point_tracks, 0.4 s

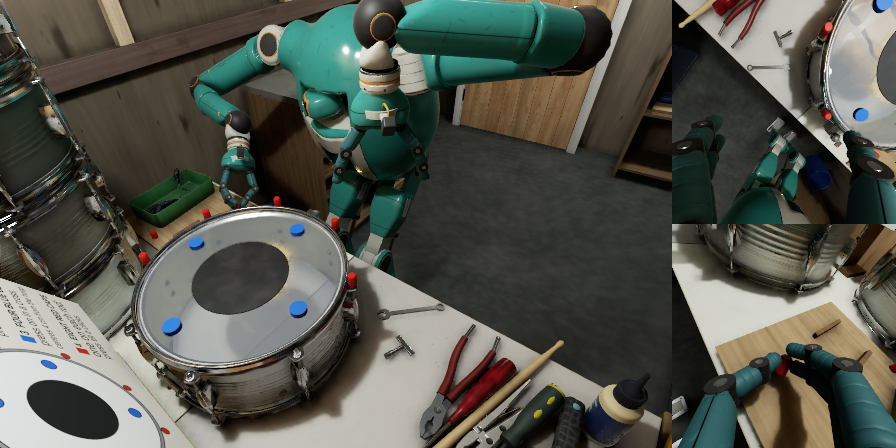R -263 -59 1010, 6 97 -22, -93 -2 -37, 6, tips 0 -11 145, 12 10 145, -12 13 147. L 77 -90 649, 8 78 62, -100 8 3, 126, tips 0 75 146, 12 -74 146, -12 -74 146. Base. Camera 1378, -7 -77 -64
0: (237.5, 159.9, 1.036)
1: (242.6, 201.6, 1.014)
2: (232.8, 201.2, 1.005)
3: (0.000, -0.011, 0.145)
4: (0.012, 0.010, 0.145)
5: (-0.012, 0.013, 0.147)
10: (378.8, 104.0, 0.574)
11: (337.2, 174.8, 0.651)
12: (421.2, 168.0, 0.647)
13: (0.000, 0.075, 0.146)
14: (0.012, -0.074, 0.146)
15: (-0.012, -0.074, 0.146)
base: (0.000, 0.000, 0.000)

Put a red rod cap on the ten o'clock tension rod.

0: (241.5, 165.8, 1.070)
1: (242.6, 202.5, 1.019)
2: (235.1, 201.5, 1.013)
3: (0.000, -0.007, 0.143)
5: (-0.012, 0.007, 0.144)
10: (378.8, 104.0, 0.574)
11: (337.2, 174.8, 0.651)
12: (421.2, 167.9, 0.647)
